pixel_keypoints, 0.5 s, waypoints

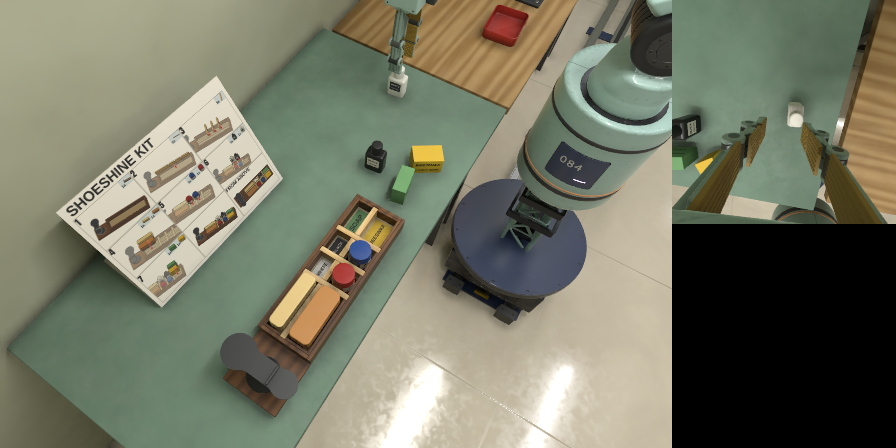R 168 -428 1194, -1 51 86, 51 -74 44, 59. Camera 1814, 0 -48 -88

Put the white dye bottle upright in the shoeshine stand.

R572182516559257516571229515
